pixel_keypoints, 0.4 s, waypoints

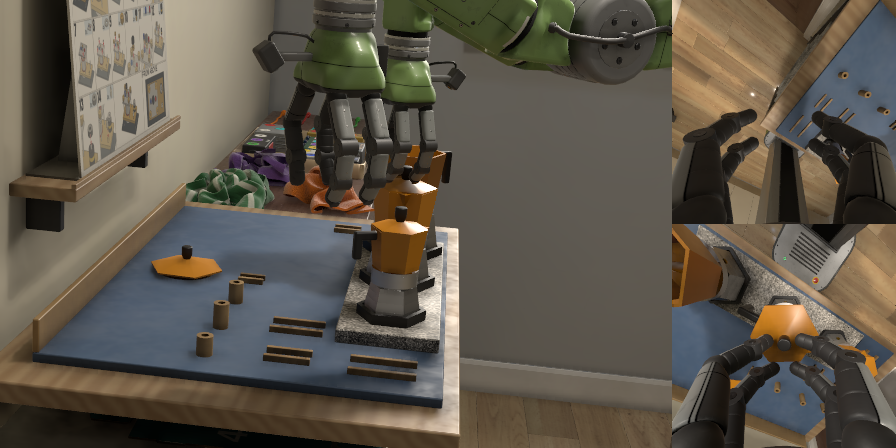R 79 -73 1460, -7 96 27, 45 27 -85, 23, tips 18 -19 147, 18 20 147, -18 14 146, -18 -13 146. L -4 -42 1077, -8 96 27, -48 -27 84, 61, tips 18 38 146, 18 -38 147, -18 -38 147, -18 38 147. Base. Camera 1329, 8 -96 -26

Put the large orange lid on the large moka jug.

R565271498548399500565411497t500497500i500501500m500507501r500493500 L504253500t500500500i500499500m500500500r500500500 B500500500
